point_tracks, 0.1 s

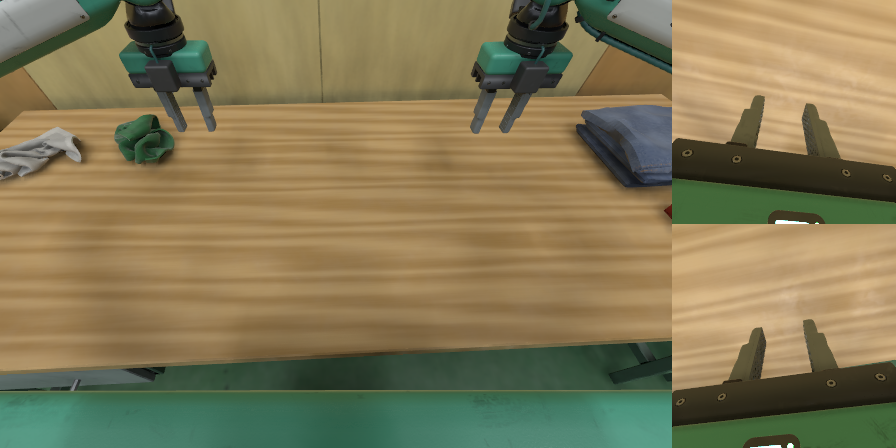R 264 -170 502, 0 62 79, 100 -2 1, 40. L -241 -174 508, 0 62 79, 100 -2 2, 40. Base. Head 0 52. Camera 1336, 0 -61 -79
0: (526.3, 46.5, 0.408)
1: (473.0, 123.5, 0.502)
2: (508.1, 122.9, 0.502)
10: (162.6, 45.7, 0.413)
11: (212.3, 121.5, 0.508)
12: (176.9, 122.2, 0.507)
base: (0.000, 0.000, 0.000)
head: (-0.001, 0.907)

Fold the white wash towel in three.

0: (525.6, 46.2, 0.407)
1: (472.4, 123.4, 0.501)
2: (507.6, 122.8, 0.502)
10: (161.6, 45.9, 0.413)
11: (211.6, 121.6, 0.508)
12: (176.1, 122.3, 0.507)
base: (0.003, 0.065, 0.002)
head: (-0.003, 0.907)
